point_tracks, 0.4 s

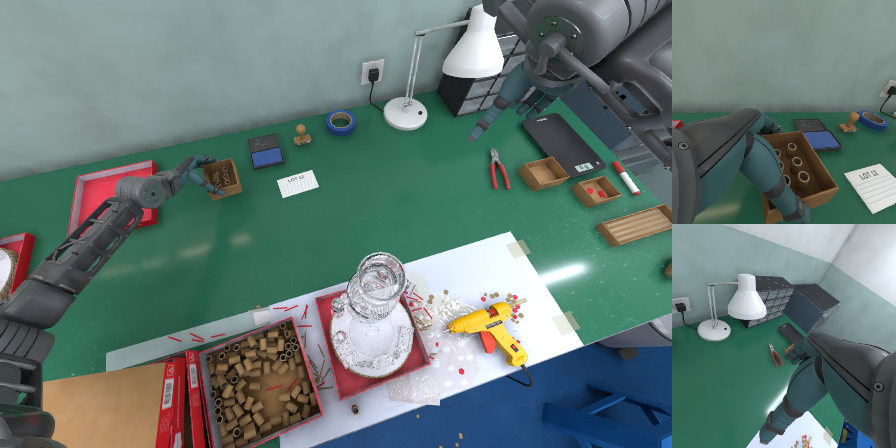R 260 -169 424, -11 38 92, 78 -54 32, 96, tips 15 -12 123, 21 106 124, 4 106 125, -13 107 122. L -356 -144 799, 62 13 78, 34 84 -41, 96, tips 16 16 121, 21 -107 123, 4 -105 125, -13 -105 122. Base. Camera 1510, 0 -44 -90
0: (565.1, 41.5, 0.314)
1: (474.9, 132.8, 0.405)
2: (517.4, 103.1, 0.442)
3: (0.015, -0.012, 0.123)
4: (0.021, 0.106, 0.124)
5: (0.004, 0.106, 0.125)
6: (-0.013, 0.107, 0.122)
10: (173.7, 163.3, 0.706)
11: (220.2, 190.7, 0.775)
12: (214.1, 161.0, 0.823)
13: (0.016, 0.016, 0.121)
14: (0.021, -0.107, 0.123)
15: (0.004, -0.105, 0.125)
16: (-0.013, -0.105, 0.122)
base: (0.000, 0.000, 0.000)

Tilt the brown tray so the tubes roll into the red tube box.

0: (565.1, 41.6, 0.314)
1: (474.9, 132.9, 0.405)
2: (517.4, 103.2, 0.442)
10: (178.8, 158.6, 0.649)
11: (221.8, 195.0, 0.723)
12: (221.2, 162.6, 0.769)
13: (0.014, 0.013, 0.121)
14: (0.021, -0.105, 0.124)
15: (0.004, -0.102, 0.126)
16: (-0.012, -0.103, 0.122)
